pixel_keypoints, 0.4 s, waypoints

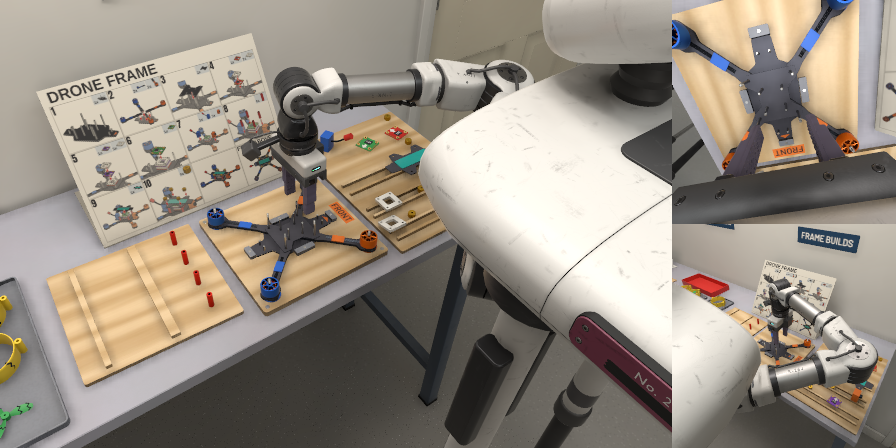R -69 -50 1061, -3 71 70, -58 -58 57, 55. Base. Camera 800, 2 -71 -70

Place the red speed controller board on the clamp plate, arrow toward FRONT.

R507321584516409582494385573 B500500500
